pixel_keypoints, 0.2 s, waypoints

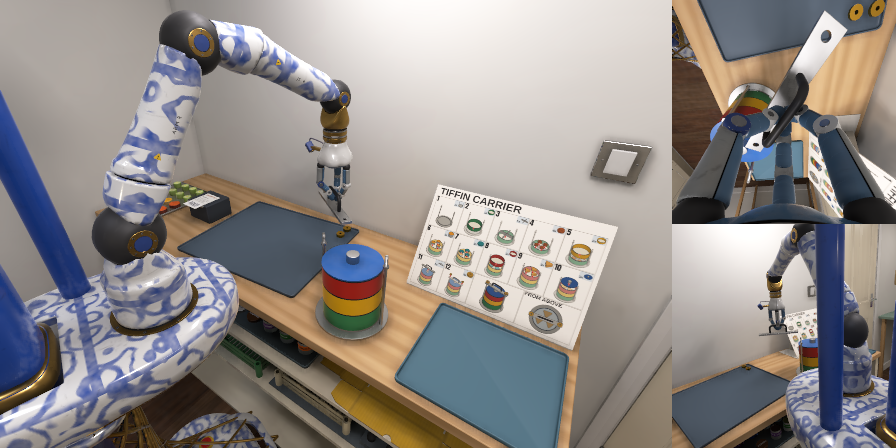R -3 -78 911, 0 86 50, 95 -16 28, 0, tips 0 -7 146, 5 3 147, -6 3 147. Base. Camera 648, 0 -87 -50

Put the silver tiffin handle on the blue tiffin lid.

R503393457497461455507458463t500513493i482489487m517490488
